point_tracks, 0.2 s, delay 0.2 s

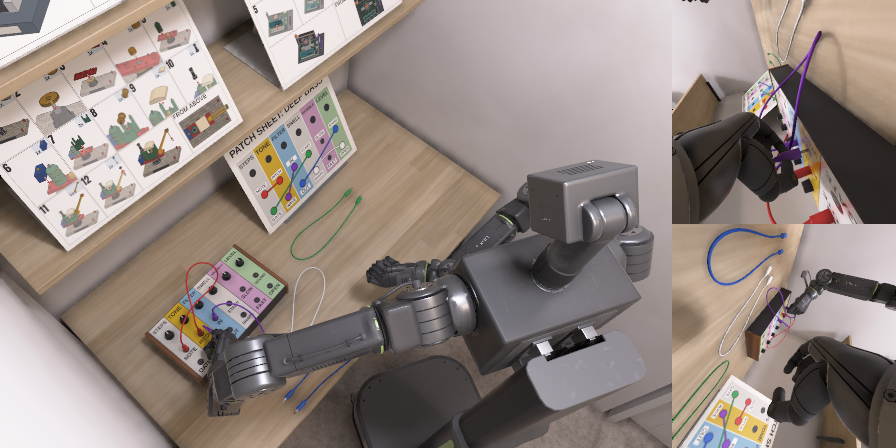R 98 102 1372, -60 -46 65, -78 49 -38, 12, tips 14 22 90, 14 57 92, 6 37 62, -9 33 56, -18 33 50. L -306 281 1328, -71 -24 66, -59 71 -38, 1, tips 14 -27 89, 16 -44 93, 5 -38 53, -8 -36 47, -18 -35 43. Base. Camera 2187, 6 -51 -86
0: (405.5, 288.4, 1.294)
1: (377.9, 259.8, 1.378)
2: (368.4, 266.4, 1.366)
3: (0.014, 0.022, 0.090)
4: (0.014, 0.057, 0.092)
5: (0.006, 0.037, 0.062)
6: (-0.009, 0.033, 0.056)
7: (-0.018, 0.033, 0.050)
10: (239.9, 356.1, 1.248)
11: (208.1, 339.9, 1.323)
12: (214.0, 333.1, 1.332)
13: (0.014, -0.027, 0.089)
14: (0.016, -0.044, 0.093)
15: (0.005, -0.038, 0.053)
16: (-0.008, -0.036, 0.047)
17: (-0.018, -0.035, 0.043)
base: (0.000, 0.000, 0.000)

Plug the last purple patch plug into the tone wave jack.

0: (405.5, 288.4, 1.294)
1: (377.9, 259.8, 1.379)
2: (368.3, 266.4, 1.366)
4: (0.014, 0.057, 0.091)
7: (-0.018, 0.033, 0.049)
10: (239.9, 357.2, 1.251)
11: (208.4, 340.7, 1.326)
12: (213.9, 334.3, 1.334)
13: (0.018, -0.047, 0.079)
14: (0.021, -0.024, 0.076)
